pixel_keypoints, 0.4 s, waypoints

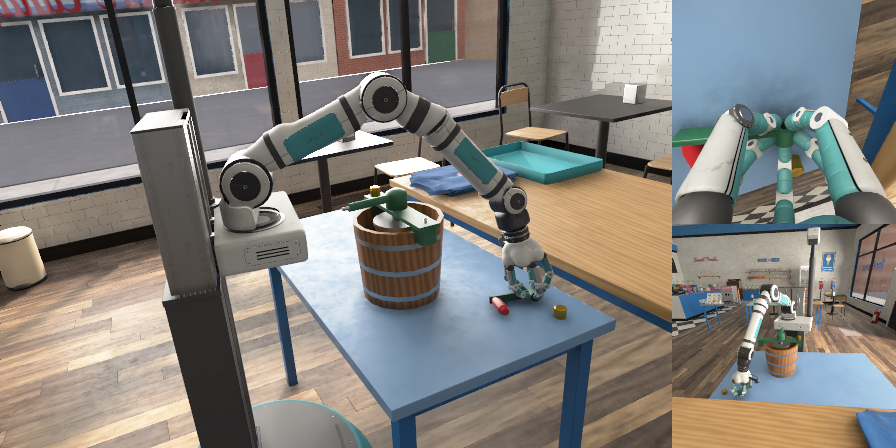R 502 174 1253, 32 92 21, 64 -5 -77, 23, tips 0 -19 144, 16 -6 144, 11 14 144, -12 18 145, -17 -5 144. Base. Camera 1412, -10 -92 -37

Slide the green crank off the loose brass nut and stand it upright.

R682535499685598501703599496t500499500i501500500m500501500r500501500l499500500 B500500500
